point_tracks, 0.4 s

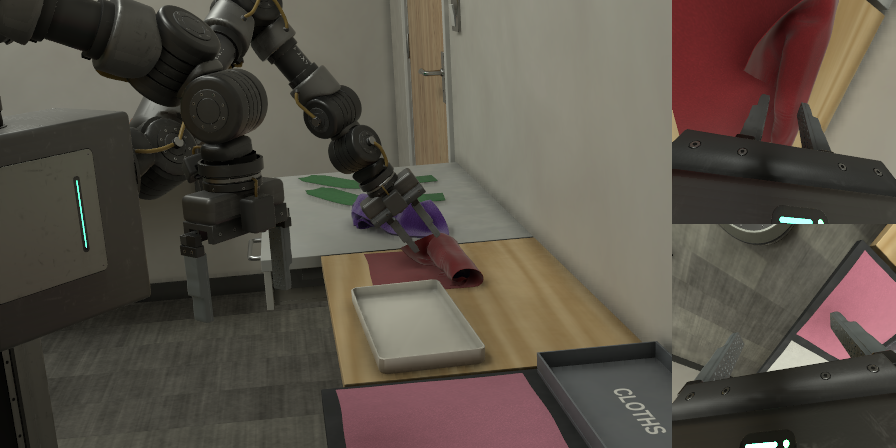R -101 77 1050, 7 97 25, 65 -24 73, 110. L 160 26 1741, 61 76 23, 79 -60 -11, 37. Base. Camera 532, -7 -97 -25
0: (232.3, 186.5, 1.020)
1: (198.9, 310.5, 1.003)
2: (283.6, 276.4, 1.097)
10: (383.5, 186.7, 1.713)
11: (435.1, 227.8, 1.737)
12: (410.2, 246.4, 1.744)
base: (0.000, 0.000, 0.000)

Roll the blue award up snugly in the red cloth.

0: (232.4, 186.7, 1.020)
1: (199.0, 310.6, 1.003)
2: (283.7, 276.4, 1.097)
10: (387.5, 178.6, 1.709)
11: (435.0, 224.4, 1.735)
12: (408.4, 240.8, 1.740)
